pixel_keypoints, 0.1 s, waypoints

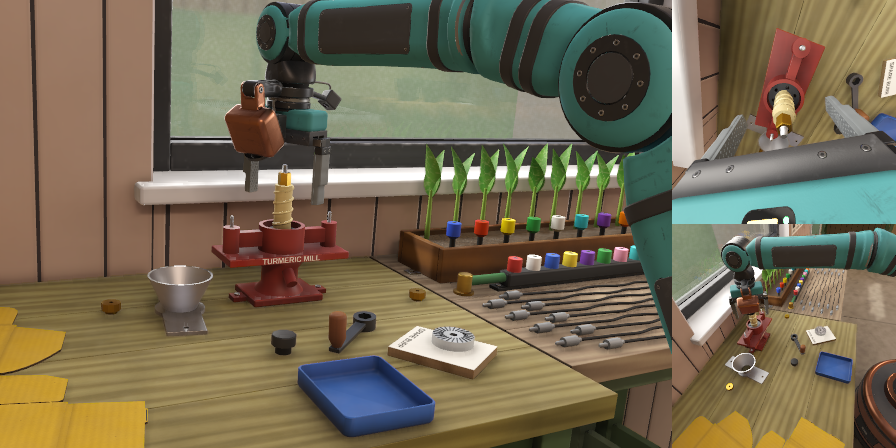R -78 -51 1095, -7 97 23, 85 18 -50, 110. Camera 372, 7 -97 -23

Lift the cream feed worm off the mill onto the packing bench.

R452329500
